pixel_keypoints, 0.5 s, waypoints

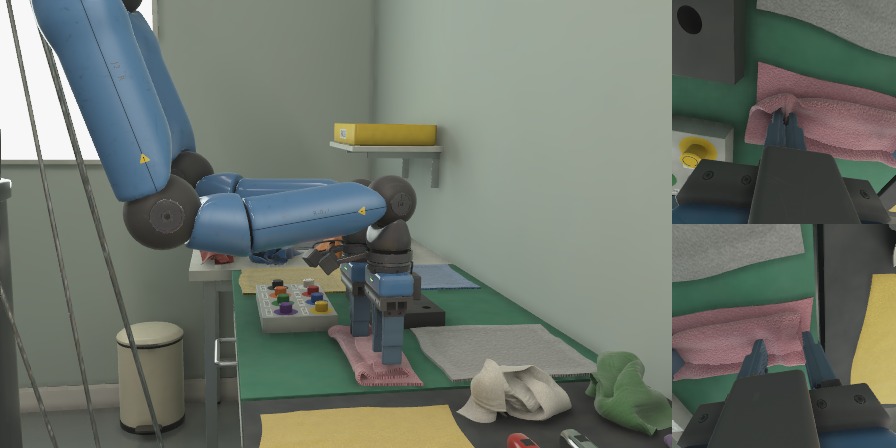R 76 187 1002, -1 99 16, 19 16 -97, 45. L 41 181 1167, -1 99 15, 19 15 -97, 4. Base. Camera 1181, 1 -99 -15

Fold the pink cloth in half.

R546546495539655495550675494 L517536495518640498515636494 B500500500
